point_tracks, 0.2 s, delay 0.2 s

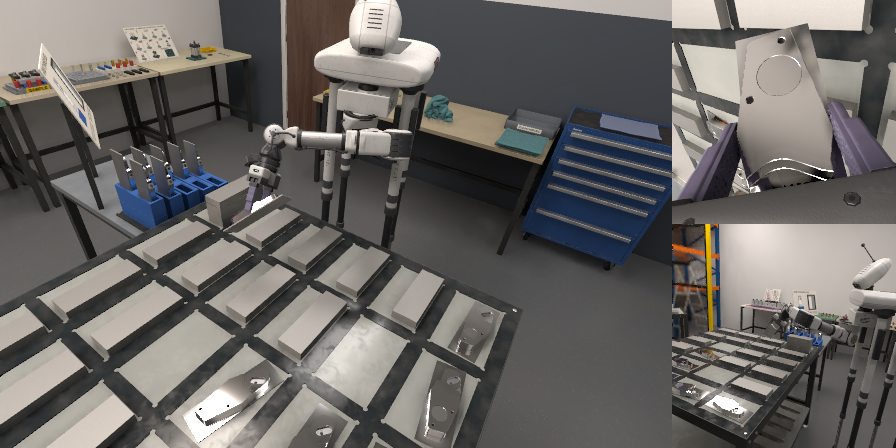R -241 -46 1111, -28 96 2, 30 7 95, 68. Base. Camera 820, 6 -81 -58
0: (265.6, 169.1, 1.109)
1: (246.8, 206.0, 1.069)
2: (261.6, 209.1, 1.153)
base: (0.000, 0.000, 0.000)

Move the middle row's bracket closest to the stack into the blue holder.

0: (247.6, 149.2, 1.159)
1: (227.1, 182.6, 1.123)
2: (246.3, 189.3, 1.187)
